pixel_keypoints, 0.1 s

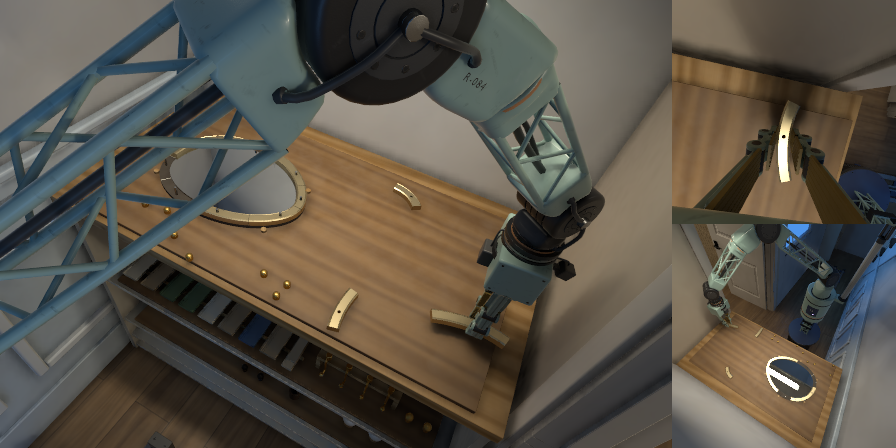R 284 192 882, -10 67 73, -39 65 -65, 26. Base. Camera 817, 10 -67 -73

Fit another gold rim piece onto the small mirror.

R649568490629612487627634494 B500500500
